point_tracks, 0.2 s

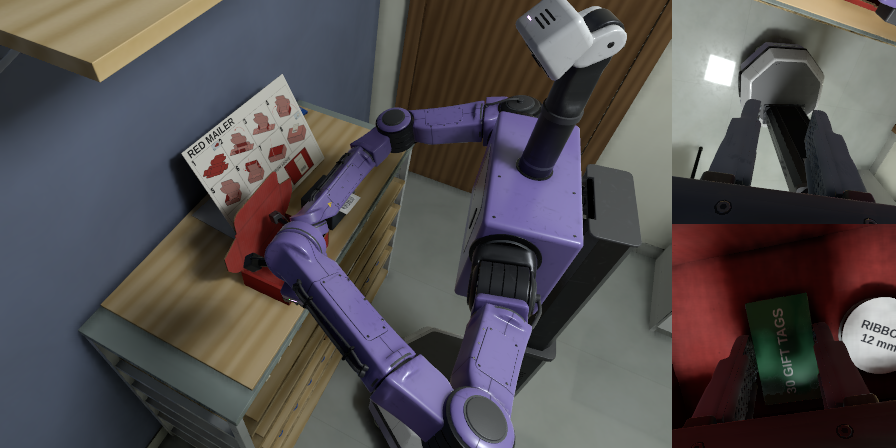R -123 104 1251, -29 50 82, 45 -68 58, 44. L -46 133 894, 7 43 90, 36 -85 38, 36. Base. Camera 1927, 2 -64 -77
0: (299.5, 241.1, 1.153)
1: (283.0, 270.8, 1.232)
2: (295.0, 253.3, 1.269)
10: (302.7, 271.1, 0.786)
11: (316.5, 279.2, 0.904)
12: (305.4, 305.9, 0.883)
base: (0.000, 0.000, 0.000)

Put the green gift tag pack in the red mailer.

0: (299.4, 241.9, 1.155)
1: (281.4, 273.6, 1.230)
2: (296.5, 252.1, 1.275)
10: (302.0, 271.2, 0.786)
11: (316.0, 279.3, 0.905)
12: (304.9, 306.0, 0.884)
